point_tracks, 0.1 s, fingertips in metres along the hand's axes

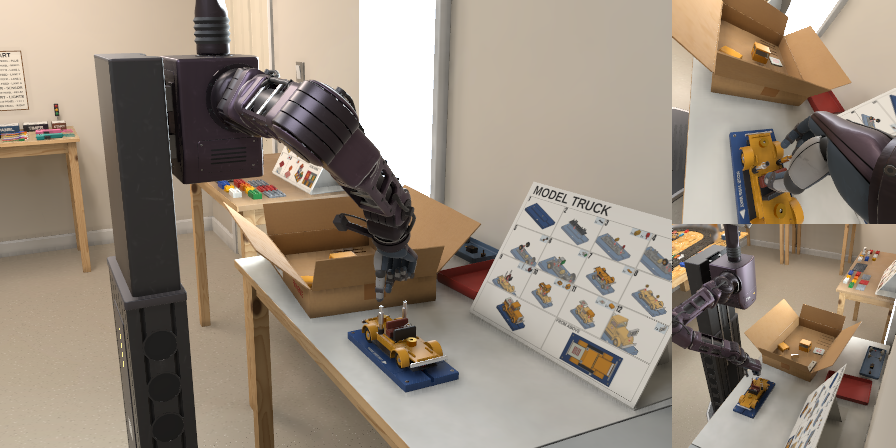R 87 119 1204, -11 97 23, 38 -18 91, 23, tips 12 14 104, 13 64 105, 5 37 62, -9 34 56, -18 33 50. Base. Camera 575, -1 -96 -28
0: (392.2, 224.9, 1.176)
1: (379.8, 293.3, 1.184)
2: (387.3, 286.8, 1.224)
3 thumb: (0.012, 0.014, 0.104)
4 index: (0.013, 0.064, 0.105)
5 middle: (0.005, 0.037, 0.062)
6 ring: (-0.009, 0.034, 0.056)
7 little: (-0.018, 0.033, 0.050)
base: (0.000, 0.000, 0.000)

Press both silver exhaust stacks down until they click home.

0: (392.9, 225.3, 1.173)
1: (379.8, 293.1, 1.187)
2: (390.4, 286.6, 1.223)
3 thumb: (0.013, 0.014, 0.104)
5 middle: (0.005, 0.036, 0.062)
6 ring: (-0.009, 0.034, 0.055)
7 little: (-0.017, 0.033, 0.050)
